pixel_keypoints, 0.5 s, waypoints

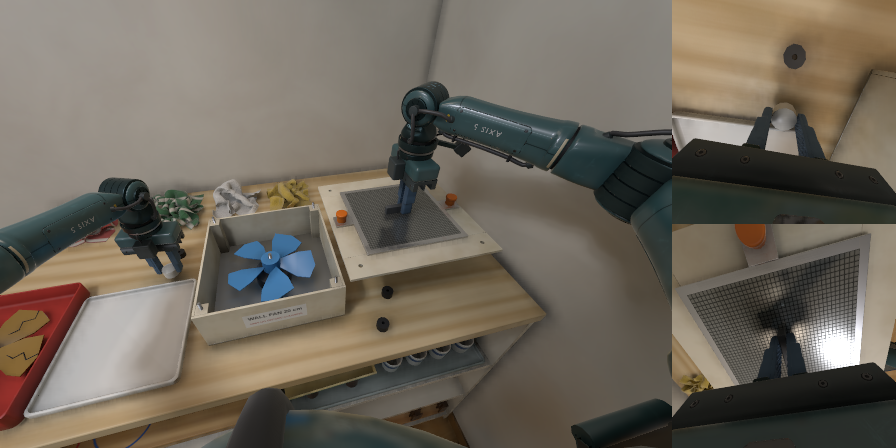R 148 -40 578, 0 76 65, 24 63 -74, 9. L -401 103 640, -1 76 65, 99 -9 13, 33. Base. Camera 532, 0 -76 -65

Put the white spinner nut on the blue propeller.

R577393497565466492569474503 L288441365322510385310516379 B500500500
